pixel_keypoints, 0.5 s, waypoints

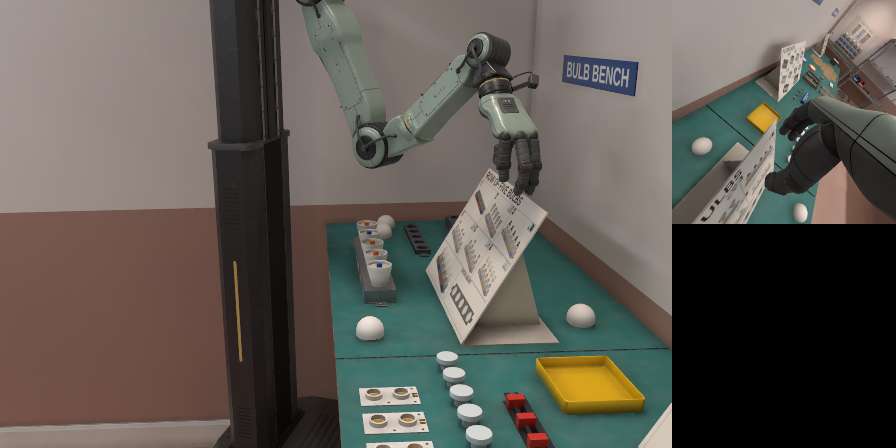R 344 -86 1303, 1 95 32, 17 31 -93, 72, tips 20 11 149, 31 101 150, 8 102 150, -13 48 80. Base. Camera 593, -2 -96 -28

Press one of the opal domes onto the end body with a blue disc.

R735370506721448511739471507t500500500i500499500m500500500r500500500 B500500500
